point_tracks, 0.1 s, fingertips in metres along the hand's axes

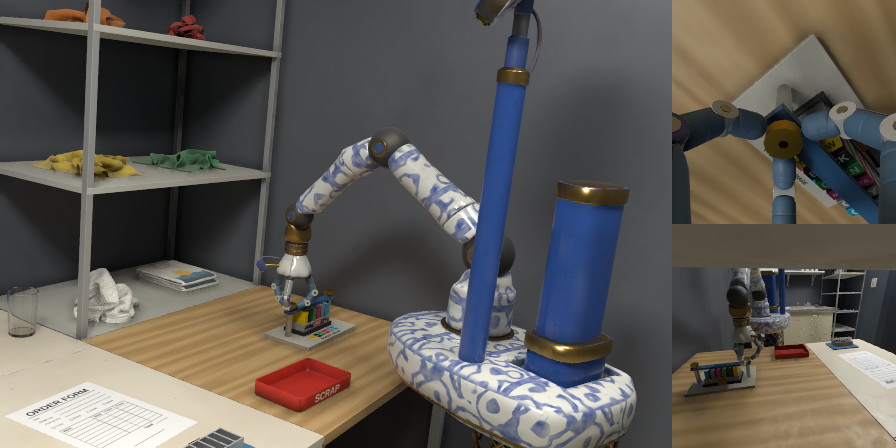R -120 222 1910, -11 98 18, 19 -16 97, 29, tips 0 -22 133, 19 11 133, -19 11 133. Base. Camera 687, 10 -98 -19
0: (293.8, 262.9, 1.888)
1: (287.2, 309.4, 1.886)
2: (291.8, 304.3, 1.934)
3 thumb: (0.000, -0.022, 0.133)
4 index: (0.019, 0.011, 0.133)
5 middle: (-0.019, 0.011, 0.133)
base: (0.000, 0.000, 0.000)

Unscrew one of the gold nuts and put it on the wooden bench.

0: (293.9, 263.0, 1.888)
1: (282.9, 308.4, 1.892)
2: (295.9, 305.5, 1.929)
3 thumb: (0.000, -0.022, 0.132)
4 index: (0.019, 0.012, 0.133)
